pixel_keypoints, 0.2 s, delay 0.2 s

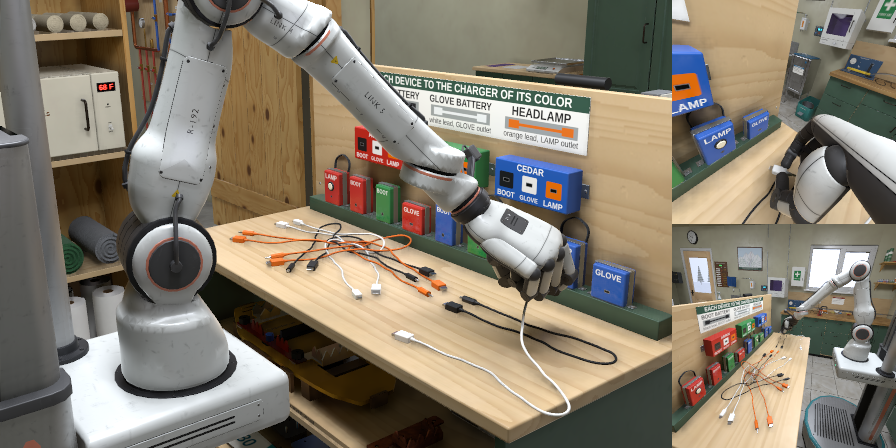R 328 114 1296, 23 77 60, 86 14 -50, 1, tips 25 50 154, 26 79 157, 9 64 89, -14 61 79, -31 60 72. Base. Camera 570, -2 -95 -30

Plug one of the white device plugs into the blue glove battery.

R706529502715611496723615495t503523489i505478486m500500499r500500499l501500500
